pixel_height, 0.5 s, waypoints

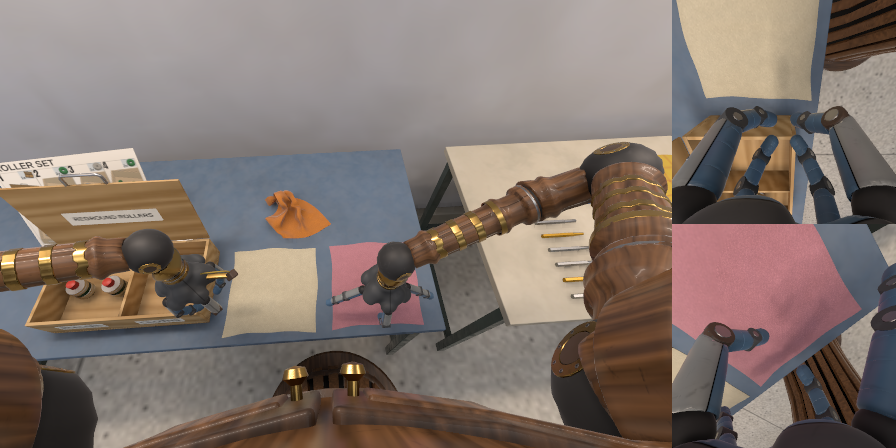R 128 850 250, 0 100 0, 7 0 -100, 65, tips 0 -42 179, 146 0 158, 0 42 178, -146 0 157. L -340 765 233, 1 100 0, 75 -1 -66, 33, tips 0 27 179, 27 0 179, 0 -26 178, -27 0 179. Base. Camera 923, 0 86 52, 100 0 0

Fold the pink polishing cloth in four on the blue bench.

R376305017501501500501t500500500i501500499m500500500r500500500 L207297158500500500501t500500500i500500500m500499499r500500500 B500500500
